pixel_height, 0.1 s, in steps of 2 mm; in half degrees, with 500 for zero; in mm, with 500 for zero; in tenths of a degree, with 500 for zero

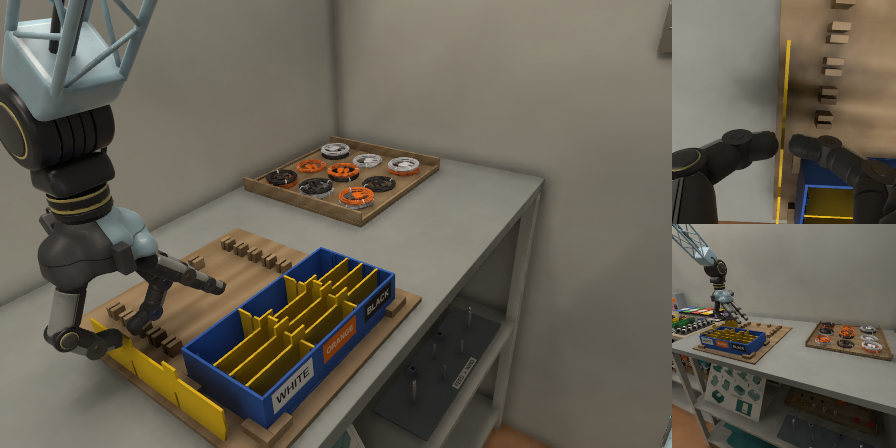R -284 401 456, -1 100 0, 60 1 80, 9, tips 0 -17 158, 30 125 157, 0 15 160, -30 125 157. Base. Camera 1339, -3 49 87, 100 5 0

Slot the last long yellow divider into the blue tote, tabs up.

R126335469500500500491t500505500i500500500m500495500r500499501
